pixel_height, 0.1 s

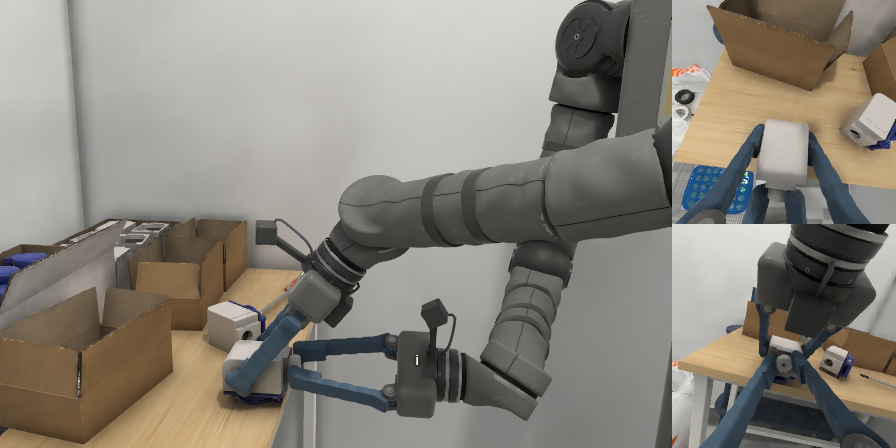R -34 342 689, -99 0 10, 9 -43 90, 22. L -101 349 695, -61 79 6, 11 0 99, 54. Camera 389, 1 23 97, 100 -2 0

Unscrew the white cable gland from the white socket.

R302364047580500491494 L248366040500500500490
